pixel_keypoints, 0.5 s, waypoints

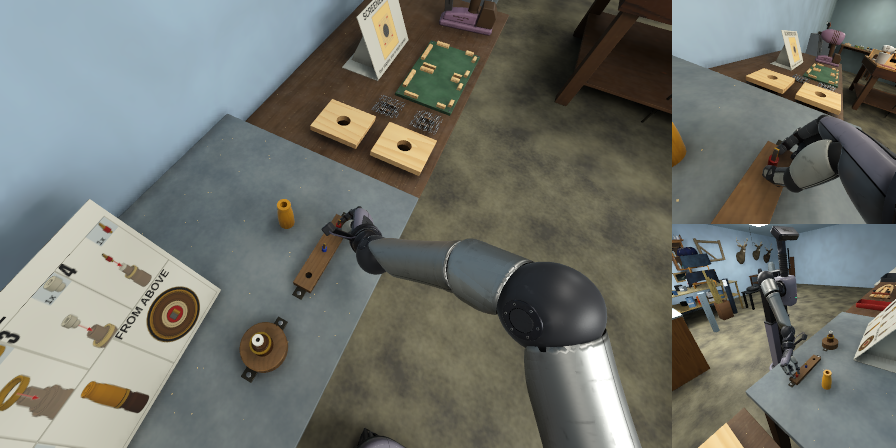R 11 1 762, -55 15 82, 47 -75 46, 9, tips 13 24 105, 13 55 105, 6 36 62, -8 34 56. Base. Camera 689, 4 -50 -87

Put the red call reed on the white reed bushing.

R536486500502504503506494497t500507500i501492500m500500500r500500500
